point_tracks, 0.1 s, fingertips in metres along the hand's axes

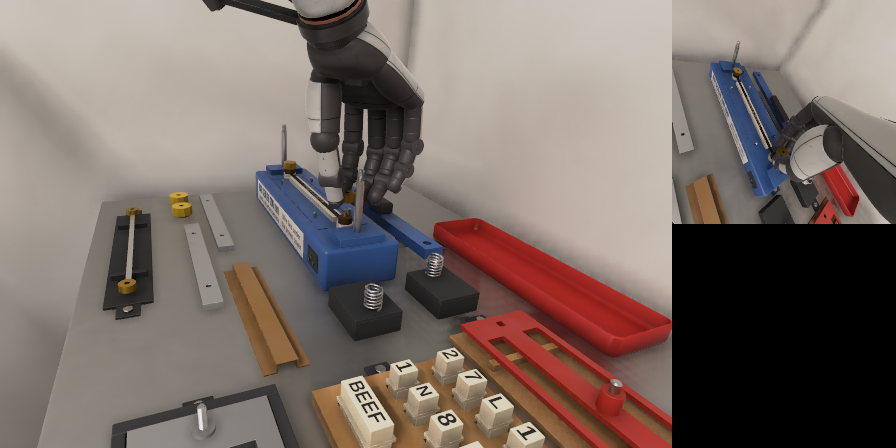R 10 -44 531, -5 93 38, 51 -30 81, 13, tips 21 49 176, 30 82 178, 6 84 179, -18 78 173, -39 81 155. Base. Camera 266, 5 -93 -38
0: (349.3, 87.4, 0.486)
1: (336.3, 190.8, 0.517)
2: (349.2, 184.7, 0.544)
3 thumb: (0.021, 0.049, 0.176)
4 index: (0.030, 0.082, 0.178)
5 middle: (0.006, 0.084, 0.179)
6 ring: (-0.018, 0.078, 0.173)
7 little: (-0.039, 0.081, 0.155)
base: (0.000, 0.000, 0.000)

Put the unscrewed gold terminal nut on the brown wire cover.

0: (349.7, 84.5, 0.485)
1: (339.2, 187.1, 0.522)
2: (347.1, 183.5, 0.538)
3 thumb: (0.022, 0.057, 0.174)
4 index: (0.029, 0.078, 0.176)
5 middle: (0.006, 0.079, 0.177)
6 ring: (-0.018, 0.079, 0.173)
